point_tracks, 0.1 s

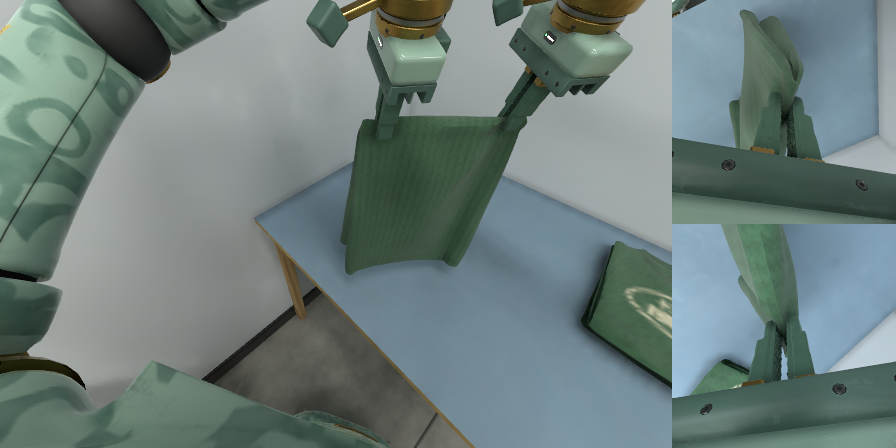R 256 -155 366, -1 48 88, -14 -87 48, 7. L 66 -136 347, -3 48 87, -14 -87 48, 8. Base. Head 17 49. Camera 1387, 0 -66 -75
0: (579.9, 20.7, 0.260)
1: (513.1, 124.3, 0.359)
2: (504.3, 112.0, 0.372)
10: (405.8, 24.1, 0.242)
11: (380.0, 119.1, 0.353)
12: (384.6, 132.6, 0.340)
base: (0.000, 0.000, 0.000)
head: (0.298, 0.851)

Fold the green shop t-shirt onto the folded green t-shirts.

0: (585.1, 21.2, 0.251)
1: (514.2, 125.2, 0.353)
2: (507.7, 112.7, 0.364)
10: (400.1, 21.6, 0.244)
11: (378.1, 115.4, 0.357)
12: (380.3, 127.5, 0.346)
